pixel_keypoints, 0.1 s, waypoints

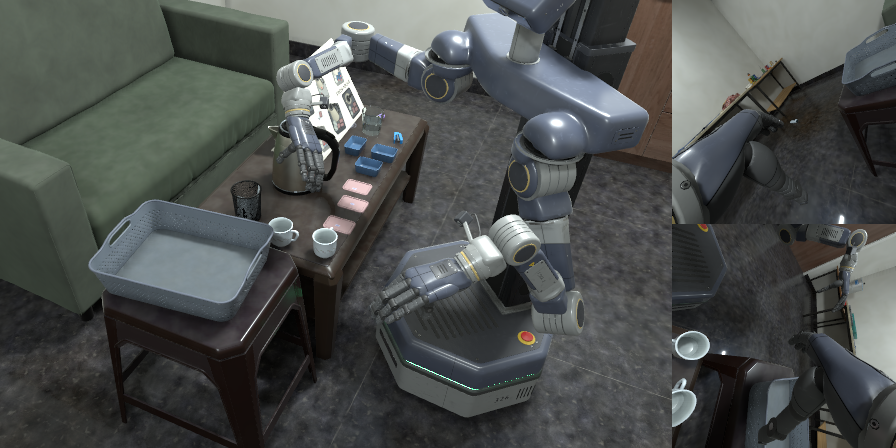R -96 -118 1373, -39 86 34, 64 52 -56, 96, tips 15 -26 115, 21 119 116, 4 120 117, -13 120 114, -28 114 95. L 119 160 1026, -42 77 48, 86 16 49, 96, tips 15 12 123, 21 -106 124, 4 -106 125, -13 -107 122, -28 -104 102. Base. Camera 1477, 3 -77 -64

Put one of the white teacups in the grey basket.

R478360501447411499474441502t500499499i500500499m500500501r500500500l499502498 L596557500588632500538625500 B513523546
